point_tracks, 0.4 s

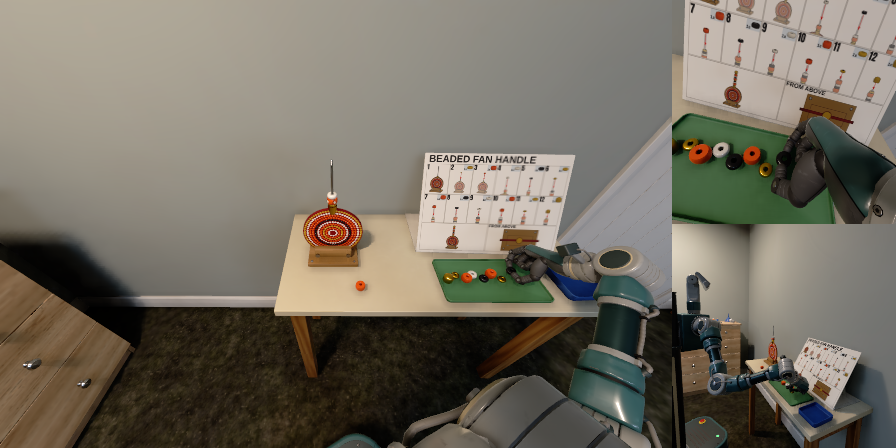R 489 136 645, -40 63 66, 17 -66 73, 9, tips 18 30 107, 18 63 108, 7 45 63, -10 43 56, -22 42 51. Base. Head -25 42. Camera 556, 0 -74 -67
0: (551.7, 247.4, 0.566)
1: (509.9, 275.6, 0.634)
2: (505.9, 267.1, 0.656)
3: (0.018, 0.030, 0.107)
4: (0.018, 0.063, 0.108)
5: (0.007, 0.045, 0.063)
6: (-0.010, 0.043, 0.056)
7: (-0.022, 0.042, 0.051)
base: (0.000, 0.000, 0.000)
head: (-0.437, 0.732)

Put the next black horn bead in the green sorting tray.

0: (548.9, 249.7, 0.573)
1: (507.3, 275.9, 0.645)
2: (504.6, 270.2, 0.659)
3: (0.018, 0.034, 0.103)
4: (0.019, 0.058, 0.107)
5: (0.007, 0.044, 0.064)
6: (-0.010, 0.042, 0.056)
7: (-0.021, 0.042, 0.051)
head: (-0.435, 0.733)
